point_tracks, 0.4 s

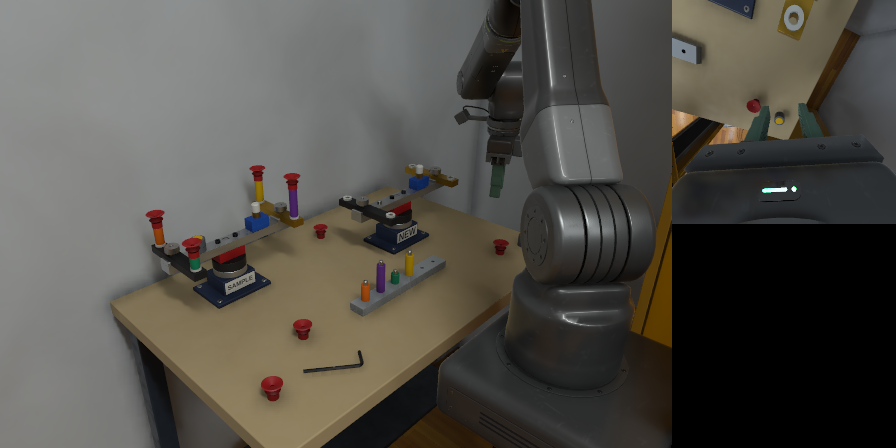R 342 -78 1188, 2 89 45, 36 -42 83, 40. Base. Camera 1380, -2 -90 -44
0: (502.2, 131.7, 1.135)
1: (493.8, 191.6, 1.163)
2: (497.4, 181.2, 1.213)
base: (0.000, 0.000, 0.000)

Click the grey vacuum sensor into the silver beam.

0: (530.7, 147.6, 1.112)
1: (526.1, 208.7, 1.139)
2: (519.8, 196.8, 1.193)
